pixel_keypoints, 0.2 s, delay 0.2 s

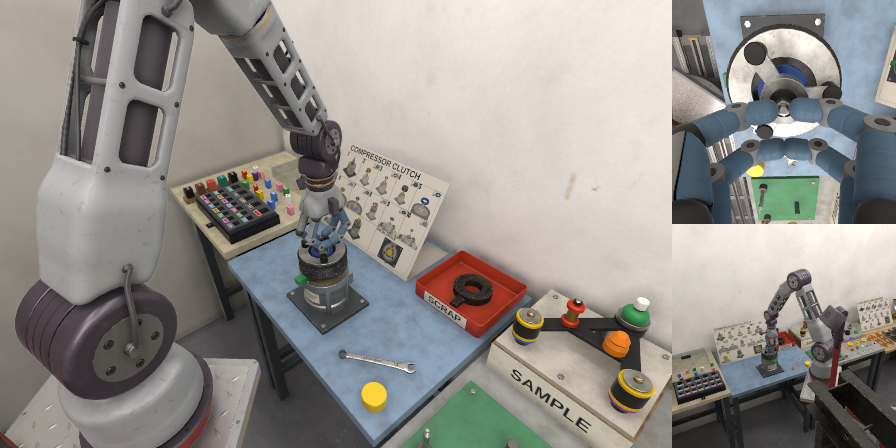R -25 42 832, 5 82 57, 79 -38 47, 7, tips 18 -11 130, 18 12 131, -18 6 129, -18 -6 129. Base. Camera 709, -6 -82 -56

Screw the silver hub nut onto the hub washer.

R476461500478526511485528488t500508495i500485491m500488492r500512492
